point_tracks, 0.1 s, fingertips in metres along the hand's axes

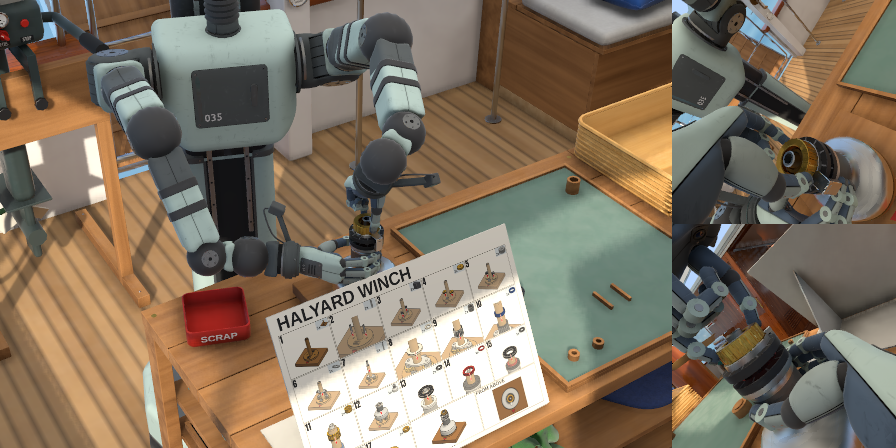R 50 44 1733, 83 -27 49, 56 48 -68, 50, tips 13 8 105, 18 70 106, 3 70 105, -10 70 102. L 55 -8 1697, 1 81 58, 31 55 -77, 22, tips 12 -16 104, 14 -65 105, 5 -37 60, -8 -34 54. Base. Camera 1172, 0 -81 -59
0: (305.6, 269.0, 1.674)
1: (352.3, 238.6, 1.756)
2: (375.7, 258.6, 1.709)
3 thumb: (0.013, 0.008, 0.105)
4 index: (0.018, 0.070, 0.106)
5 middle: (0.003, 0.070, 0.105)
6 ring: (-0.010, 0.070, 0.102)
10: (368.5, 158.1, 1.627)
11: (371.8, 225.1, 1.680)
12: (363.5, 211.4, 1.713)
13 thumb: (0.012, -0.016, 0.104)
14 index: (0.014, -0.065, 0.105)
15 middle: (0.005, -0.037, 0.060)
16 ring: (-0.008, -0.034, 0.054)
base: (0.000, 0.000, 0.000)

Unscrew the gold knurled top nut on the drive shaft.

0: (305.7, 269.1, 1.674)
1: (355.0, 241.0, 1.751)
2: (372.9, 256.3, 1.715)
3 thumb: (0.013, 0.009, 0.105)
4 index: (0.018, 0.068, 0.106)
5 middle: (0.003, 0.067, 0.105)
6 ring: (-0.010, 0.068, 0.102)
10: (368.3, 158.4, 1.625)
11: (372.3, 221.7, 1.688)
12: (361.2, 215.1, 1.704)
13 thumb: (0.016, -0.051, 0.091)
14 index: (0.018, -0.026, 0.090)
15 middle: (0.005, -0.037, 0.057)
16 ring: (-0.008, -0.034, 0.053)
base: (0.000, 0.000, -0.001)
